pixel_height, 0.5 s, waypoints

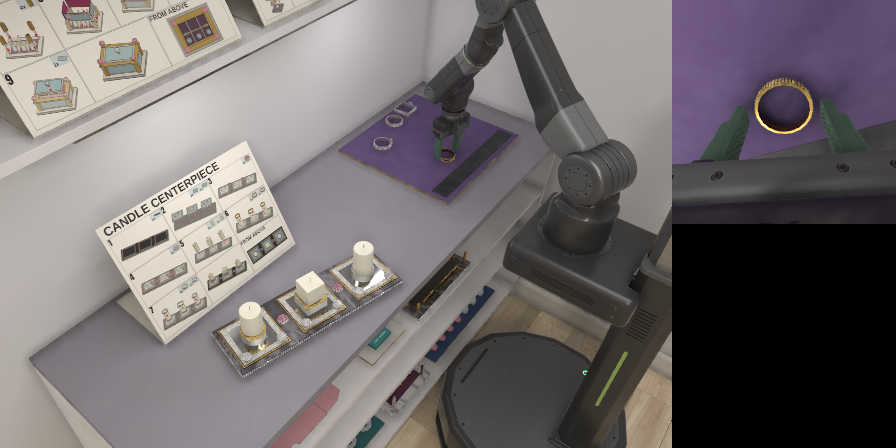R 331 1070 1472, 0 100 0, 80 0 60, 66. Base. Camera 1107, 0 68 73, 100 1 0

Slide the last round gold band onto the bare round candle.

R445151027500500500478 B500500500
